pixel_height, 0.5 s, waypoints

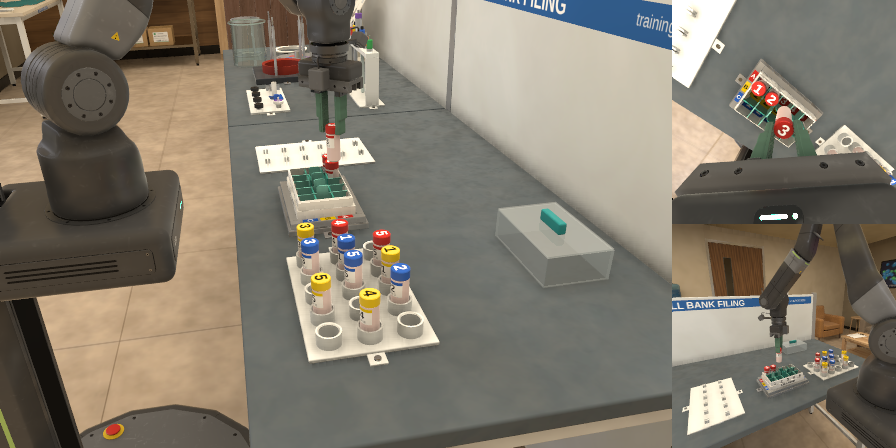R -17 335 1055, 0 100 0, 82 0 -57, 26. Base. Camera 502, -1 46 89, 100 3 0

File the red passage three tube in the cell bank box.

R331129161500500500495 B500500500
